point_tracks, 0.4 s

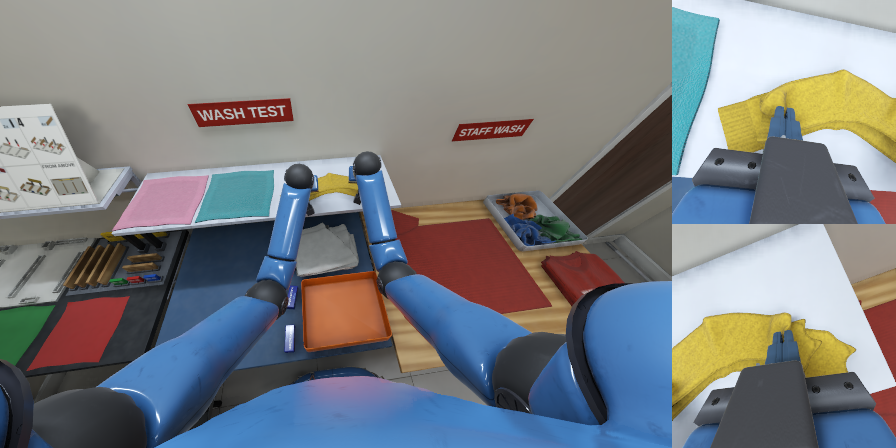R 93 -163 845, 3 0 100, 100 3 -3, 3. L -112 -130 820, -6 -3 100, 100 -8 6, 3. Base. Head -6 52. Camera 1761, 0 -62 -79
0: (362.6, 172.7, 0.725)
1: (356.6, 179.8, 0.846)
2: (362.8, 179.9, 0.845)
10: (301.7, 182.7, 0.700)
11: (307.7, 187.2, 0.821)
12: (301.4, 187.6, 0.819)
base: (0.000, 0.000, 0.000)
head: (-0.106, 0.906)

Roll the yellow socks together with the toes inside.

0: (362.7, 175.9, 0.726)
1: (357.2, 182.6, 0.846)
2: (362.5, 182.7, 0.846)
10: (302.4, 185.6, 0.701)
11: (307.8, 189.7, 0.822)
12: (302.4, 190.1, 0.820)
head: (-0.105, 0.908)
